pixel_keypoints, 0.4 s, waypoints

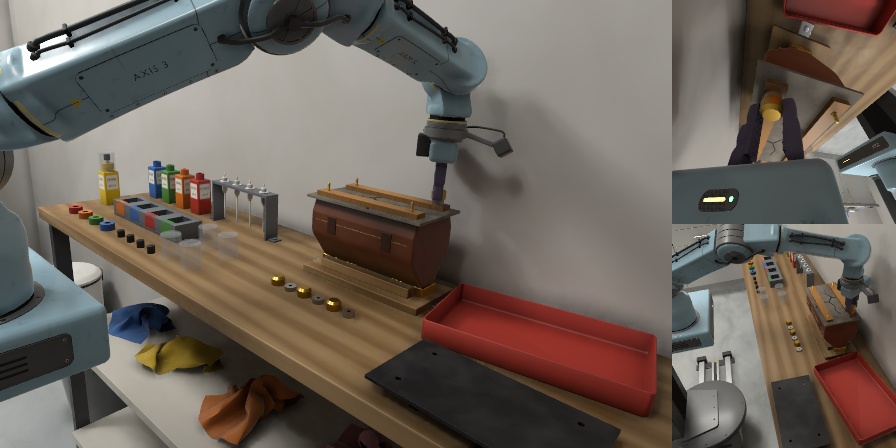R 171 -53 790, -6 96 28, -20 27 -94, 23. Base. Camera 350, 5 -96 -28

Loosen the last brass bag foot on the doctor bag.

R612341495602449482604453510 B500500500
